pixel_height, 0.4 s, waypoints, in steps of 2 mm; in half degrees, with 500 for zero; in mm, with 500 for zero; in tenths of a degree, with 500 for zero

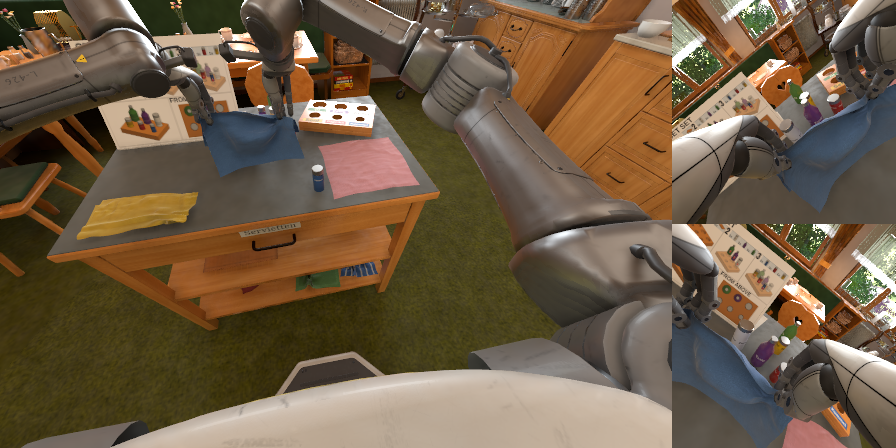R -145 283 586, 0 100 0, -24 0 97, 0, tips 18 49 131, 25 62 134, 9 55 137, -11 53 131. L -320 282 537, 0 100 0, 11 0 -99, 0, tips 21 -62 130, 25 -76 135, 6 -71 133, -11 -73 131. Base. Camera 1255, 0 79 62, 100 0 0

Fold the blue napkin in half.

R279111487t502522489i498488495m497487493r500501500 L205120488t501482490i498518495m500500500r500499500 B500500500
